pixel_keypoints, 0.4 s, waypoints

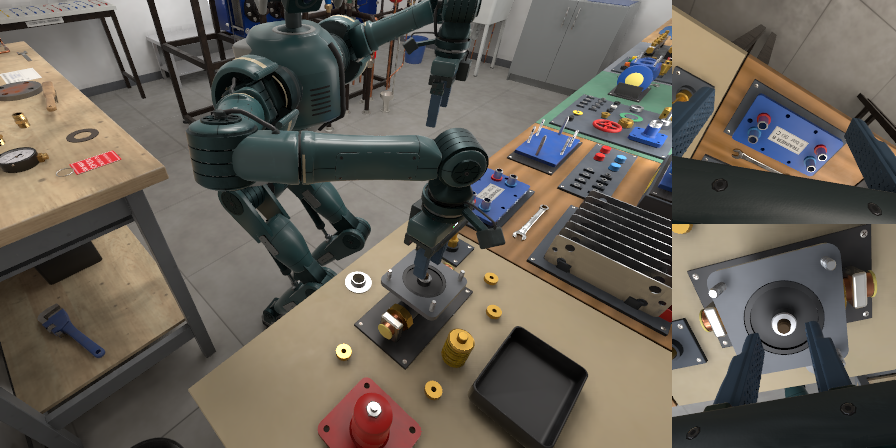R 158 68 586, 0 74 67, -71 47 -52, 36. L 234 -260 788, -1 74 67, 43 -60 67, 110. Base. Camera 1354, 1 -74 -67

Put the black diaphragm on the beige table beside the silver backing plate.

R600502542596563535577589536 L612247500 B500500500
